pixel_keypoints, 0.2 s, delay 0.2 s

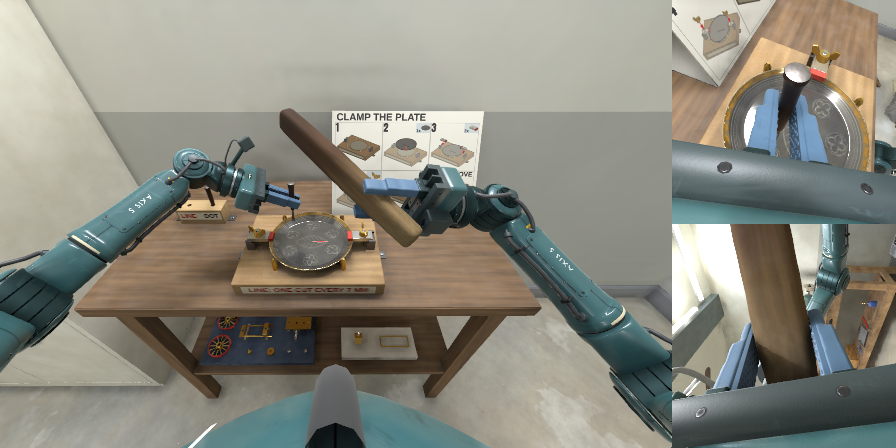R 44 -34 356, -98 -5 -20, -19 59 78, 42. L -96 -53 570, 86 25 43, 19 64 -74, 12. Base. Head 0 41. Camera 482, 0 -76 -66

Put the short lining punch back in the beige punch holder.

R604470500535444510525480489 L391420501444443549442437531 B500500500
